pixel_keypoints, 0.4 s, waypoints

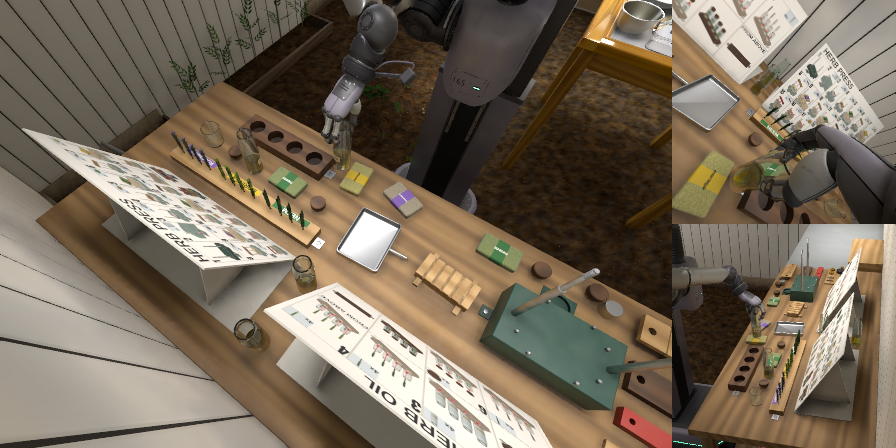R 14 -187 680, 0 49 87, -70 62 -35, 32, tips 13 17 104, 21 61 105, 5 62 105, -9 35 47. Base. Camera 652, 0 -49 -87

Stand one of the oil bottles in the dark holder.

R455262550468331538455343548t502527492i498486497m500486496r500500500 B500500500
